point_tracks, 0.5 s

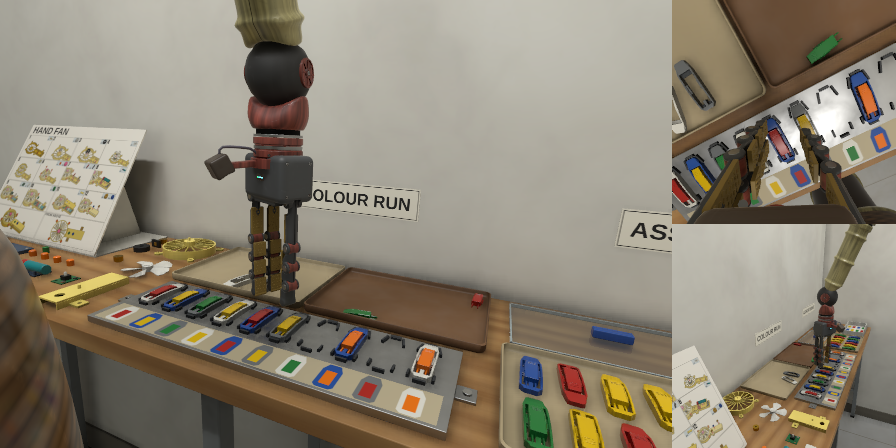R -83 84 532, -4 97 22, 66 19 -73, 40. Base. Camera 267, 4 -97 -22
0: (276.8, 198.3, 0.506)
1: (264.7, 276.9, 0.554)
2: (288.2, 290.2, 0.510)
base: (0.000, 0.000, 0.000)

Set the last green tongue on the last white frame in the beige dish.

0: (311.4, 194.3, 0.518)
1: (316.0, 270.0, 0.576)
2: (301.0, 286.1, 0.511)
